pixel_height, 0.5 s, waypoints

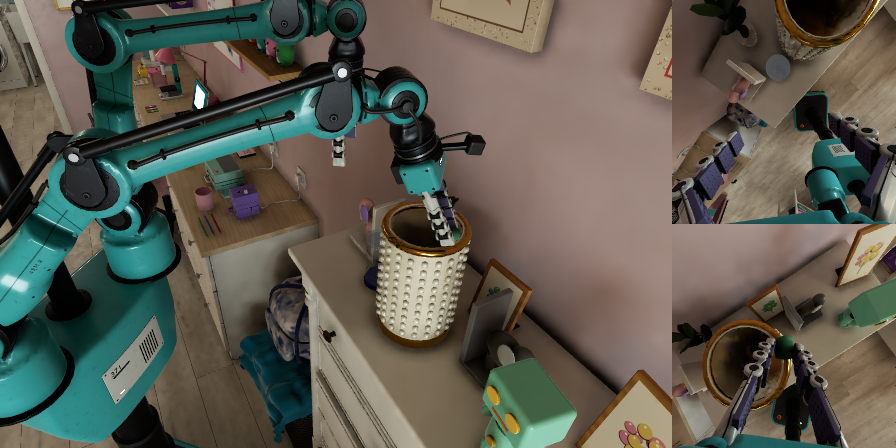R 187 466 621, 40 92 3, -29 16 -94, 26. L 17 431 839, 0 100 0, -19 0 -98, 116. Camera 779, 0 59 81, 100 0 0

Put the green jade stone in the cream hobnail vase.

R426206306506498506490 L344149348
